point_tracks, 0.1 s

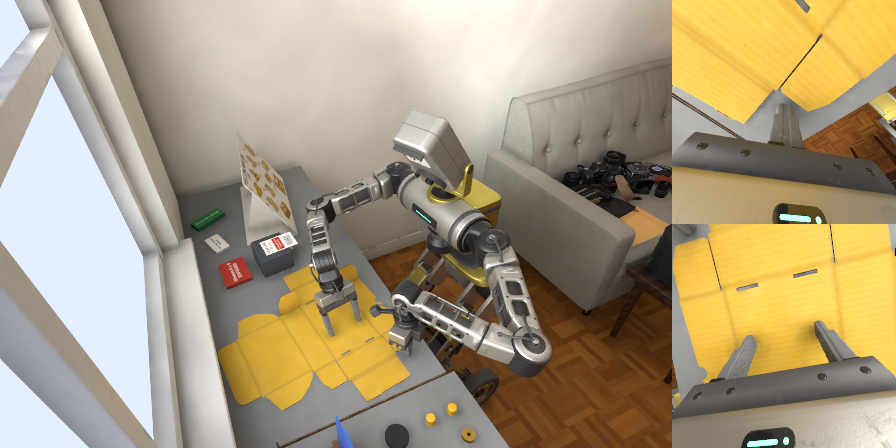R 25 293 1212, 27 91 31, -85 37 -37, 82. L 194 346 1132, 11 82 57, 58 -52 63, 0. Base. Camera 1000, -8 -78 -62
0: (332.3, 287.8, 1.175)
1: (358.0, 315.4, 1.231)
2: (328.5, 331.5, 1.194)
10: (405.8, 319.8, 1.064)
11: (408.0, 347.4, 1.138)
12: (404.6, 352.6, 1.125)
base: (0.000, 0.000, 0.000)

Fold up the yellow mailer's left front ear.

0: (332.9, 291.6, 1.182)
1: (358.4, 318.7, 1.238)
2: (329.1, 334.9, 1.201)
10: (403.4, 319.0, 1.070)
11: (406.0, 346.2, 1.145)
12: (402.5, 351.4, 1.132)
